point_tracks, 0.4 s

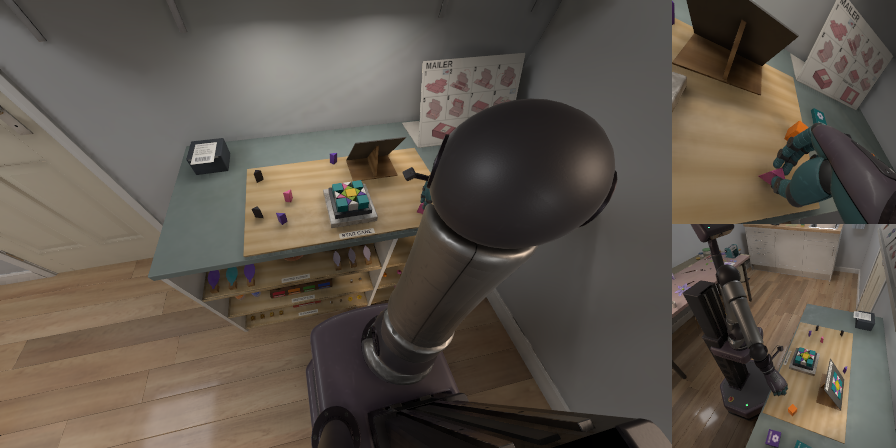R 278 -66 711, 0 59 81, 28 -78 56, 8, tips 15 34 125, 23 57 125, 7 56 126, -10 40 66, -21 39 59. Base. Head -12 54. Camera 1418, 0 -58 -81
0: (439.0, 172.1, 0.614)
1: (424.5, 205.0, 0.703)
2: (425.0, 198.5, 0.719)
3: (0.015, 0.034, 0.125)
4: (0.023, 0.057, 0.125)
5: (0.007, 0.056, 0.126)
6: (-0.010, 0.040, 0.066)
7: (-0.021, 0.039, 0.059)
base: (0.000, 0.000, 0.000)
head: (-0.204, 0.949)

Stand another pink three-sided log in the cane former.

0: (441.1, 166.1, 0.598)
1: (426.1, 199.7, 0.690)
2: (426.2, 194.9, 0.701)
3: (0.016, 0.038, 0.123)
4: (0.024, 0.054, 0.124)
5: (0.007, 0.055, 0.124)
7: (-0.022, 0.039, 0.059)
